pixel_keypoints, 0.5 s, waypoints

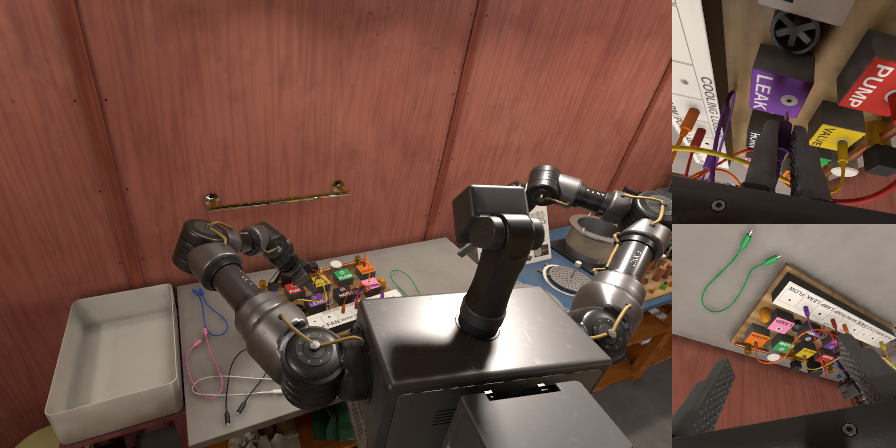R 383 61 1142, -56 63 54, -28 47 -83, 90. L -80 209 1234, 43 61 67, -47 -48 74, 11. Camera 922, 7 -86 -51

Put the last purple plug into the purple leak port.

R655491500 L457572510474598506476604513
